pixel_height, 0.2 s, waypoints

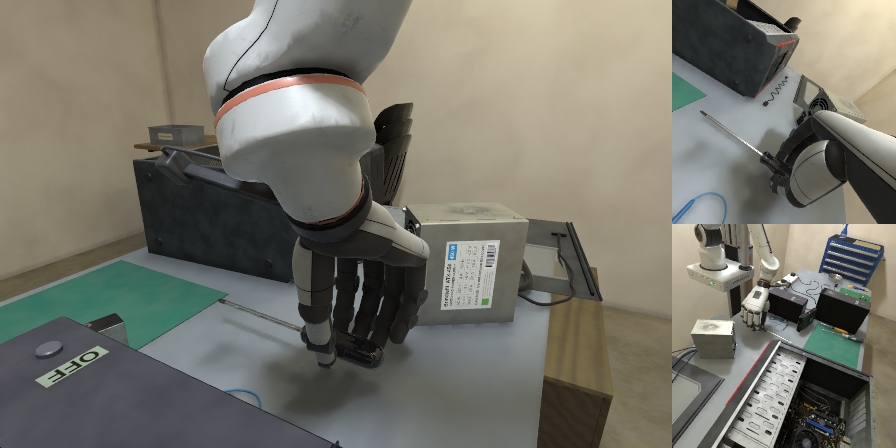R 0 265 376, -6 100 4, 45 -1 89, 24, tips 23 44 176, 30 90 178, 6 89 178, -18 87 173, -40 88 155. Camera 314, 0 33 95, 100 1 0

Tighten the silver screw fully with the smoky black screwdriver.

R336312082500500500485t500520494i500487497m501495498r500497499l500501500
